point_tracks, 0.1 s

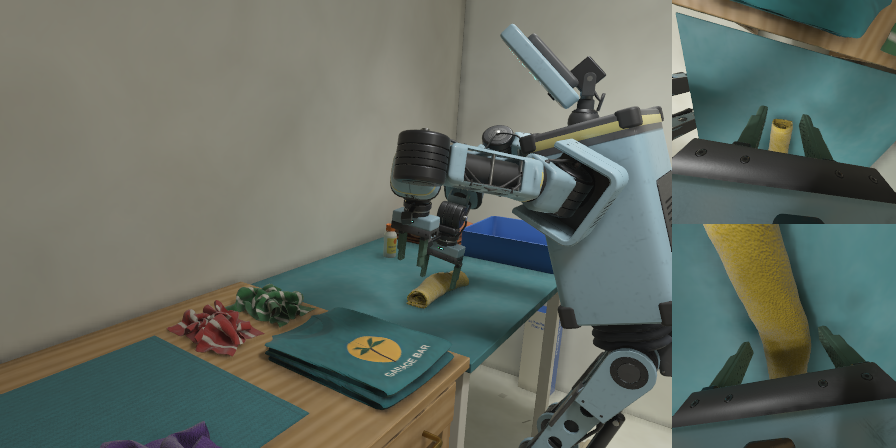R 312 167 1590, -13 93 34, -76 -31 57, 92. L 192 87 1333, -7 94 33, -78 -26 57, 46. Base. Camera 1381, 2 -97 -24
0: (444.7, 241.4, 1.549)
1: (453.3, 284.4, 1.558)
2: (421.2, 270.9, 1.622)
10: (415.4, 212.7, 1.293)
11: (398.9, 253.3, 1.352)
12: (421.0, 260.8, 1.315)
base: (0.000, 0.000, 0.000)

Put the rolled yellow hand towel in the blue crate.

0: (442.6, 247.0, 1.556)
1: (452.4, 289.7, 1.563)
2: (420.2, 276.9, 1.627)
10: (415.3, 212.6, 1.294)
11: (398.9, 253.2, 1.352)
12: (421.0, 260.7, 1.315)
